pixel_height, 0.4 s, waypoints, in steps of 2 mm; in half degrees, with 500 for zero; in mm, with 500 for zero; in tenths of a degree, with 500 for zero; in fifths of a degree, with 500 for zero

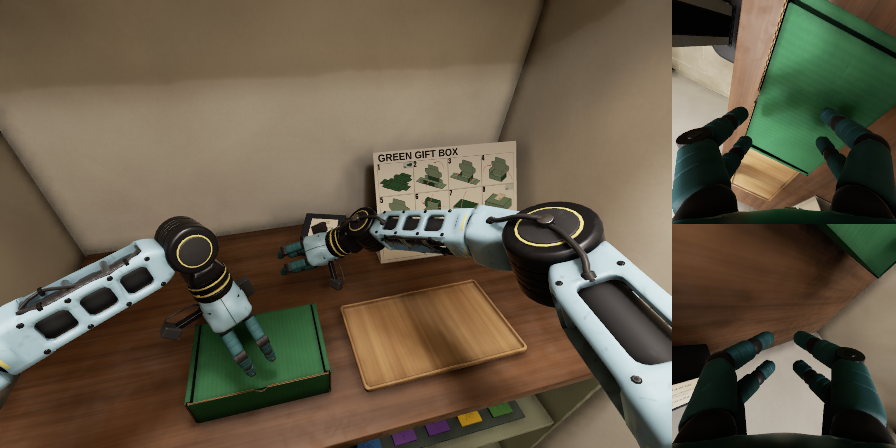R -105 509 510, -76 61 22, -59 -51 -63, 19, tips 18 -18 131, 19 18 131, -19 18 131, -19 -18 131. L -149 497 299, 25 96 -10, -57 23 79, 74, tips 19 45 131, 19 -45 131, -19 -45 131, -19 45 131. Base. Head -13 38. Camera 1444, 0 61 79, 100 0 0

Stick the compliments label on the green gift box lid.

R280251468564500484501i500500500m500500500r500501500 L239334477488459480501t500500500i500500500m500500500r500499500 B501500500 E504502
